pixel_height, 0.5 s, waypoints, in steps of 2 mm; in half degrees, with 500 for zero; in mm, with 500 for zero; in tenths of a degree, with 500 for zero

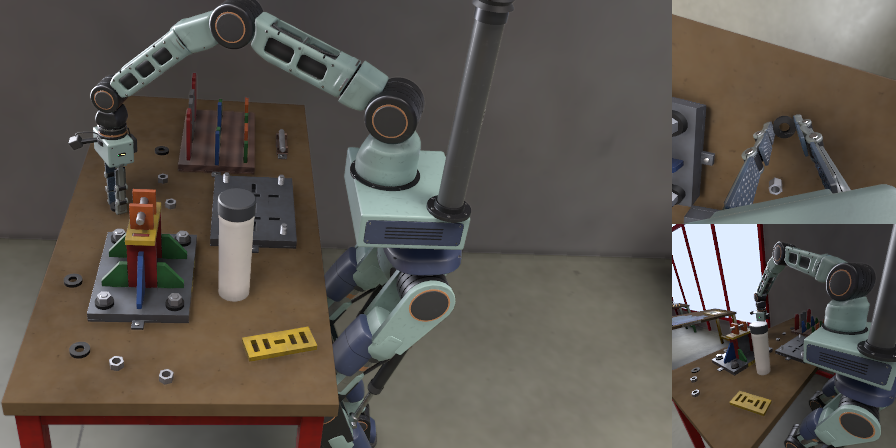R -417 1071 1585, 0 100 1, -57 -1 82, 36. Base. Camera 1839, 6 56 82, 99 -10 0

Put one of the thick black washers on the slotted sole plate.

R195175407501511500491 B500500500
